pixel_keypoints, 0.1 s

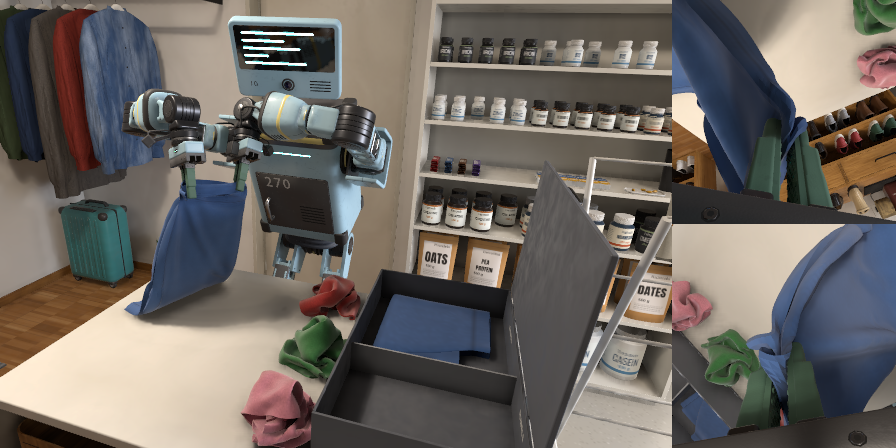R -362 -74 1091, 10 100 1, -64 5 77, 7. L -259 -99 1169, -12 98 -17, 64 -6 -77, 7. Base. Camera 1467, 4 -94 -35

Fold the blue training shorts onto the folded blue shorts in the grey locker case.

R342364496347435494345437490 L404364492399426492396428487
